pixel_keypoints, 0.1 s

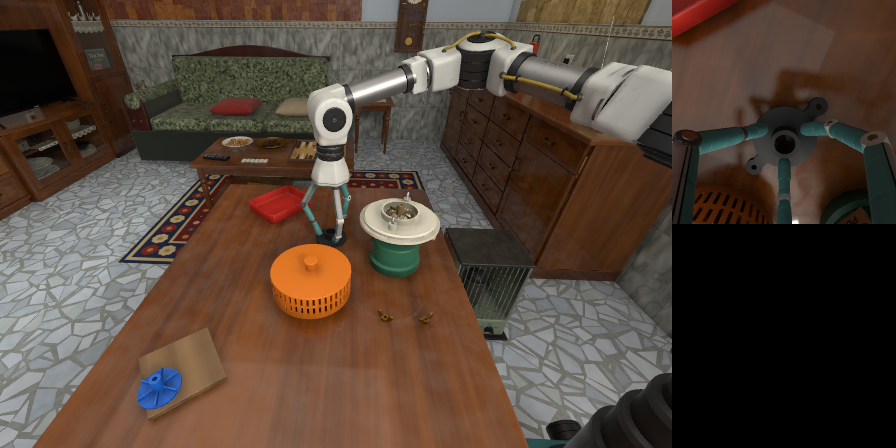R -13 21 776, 0 83 56, 98 10 -14, 43, tips 0 -28 200, 24 14 200, -24 14 200. Base. Camera 470, 0 -83 -56

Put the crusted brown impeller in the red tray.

R494434478483497480505500481t500503500i497498500m502498500
